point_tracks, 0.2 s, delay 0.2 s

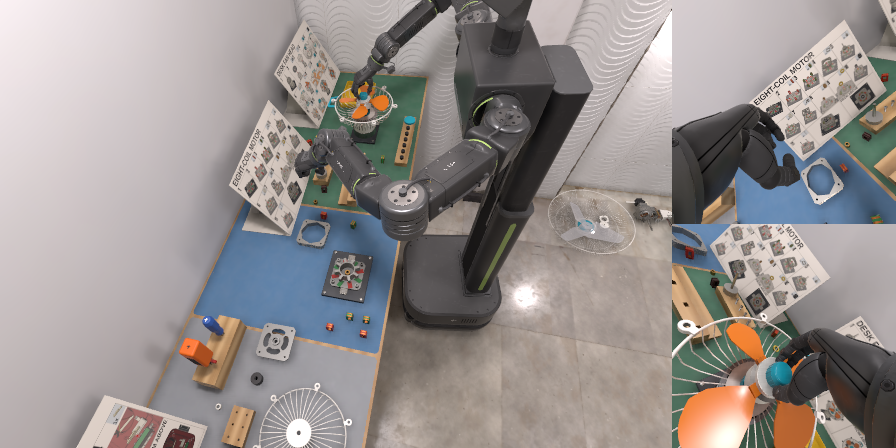R 108 -507 1473, 9 57 82, -97 23 -5, 25, tips 6 20 104, 21 58 105, 4 58 105, -9 36 47, -18 35 43. L -71 -153 1110, 13 45 88, 94 21 -25, 12, tips 14 -22 90, 15 -56 92, 5 -37 62, -8 -34 55, -18 -34 49. Base. Camera 1127, -9 -57 -82
0: (361.5, 66.5, 1.374)
1: (368.0, 93.0, 1.474)
2: (356.9, 95.4, 1.472)
3: (0.006, 0.020, 0.104)
4: (0.021, 0.058, 0.105)
5: (0.004, 0.058, 0.105)
6: (-0.009, 0.036, 0.047)
7: (-0.018, 0.035, 0.043)
10: (302.4, 146.0, 1.004)
11: (315.9, 172.5, 1.106)
12: (306.0, 170.6, 1.114)
13: (0.014, -0.022, 0.090)
14: (0.015, -0.056, 0.092)
15: (0.005, -0.037, 0.062)
16: (-0.008, -0.034, 0.055)
17: (-0.018, -0.034, 0.049)
base: (0.000, 0.000, 0.000)

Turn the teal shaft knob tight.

0: (361.5, 66.4, 1.374)
1: (369.9, 92.5, 1.474)
2: (355.0, 95.8, 1.471)
3: (0.011, 0.013, 0.104)
4: (0.020, 0.065, 0.105)
5: (0.005, 0.066, 0.105)
6: (-0.009, 0.034, 0.052)
7: (-0.018, 0.034, 0.046)
10: (302.5, 146.1, 1.003)
11: (315.9, 172.5, 1.105)
12: (306.1, 170.6, 1.113)
14: (0.015, -0.056, 0.091)
16: (-0.008, -0.034, 0.056)
